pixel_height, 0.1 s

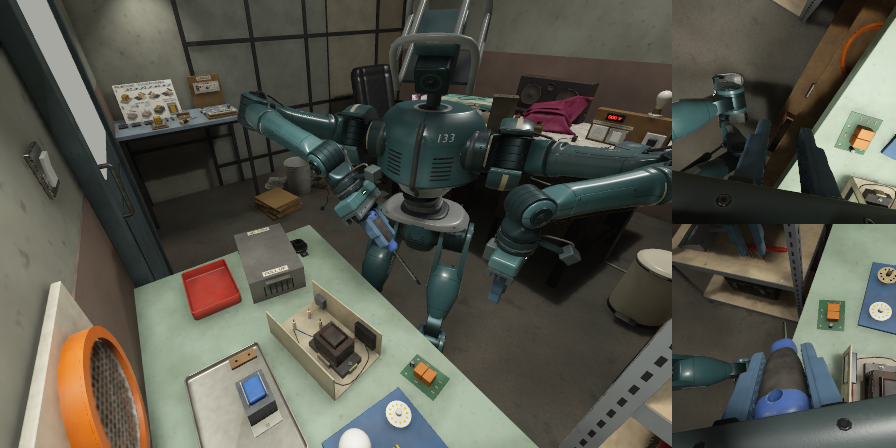R 94 402 542, 58 75 -31, -47 0 -88, 32. L 324 490 458, 0 100 1, -68 1 -74, 26. Base. Camera 662, -2 56 83, 100 3 0

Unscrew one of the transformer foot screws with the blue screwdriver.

R382240258503499508468 L497291172 B500500500
